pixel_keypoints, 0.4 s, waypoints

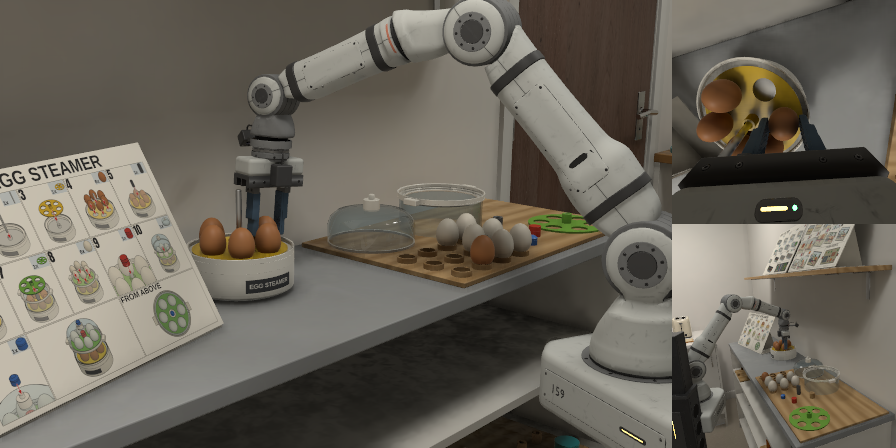R -119 7 1586, -7 98 18, 77 -5 63, 42. Base. Camera 477, 0 -97 -24

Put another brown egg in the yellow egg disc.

R434401501411508498447504503 B500500500
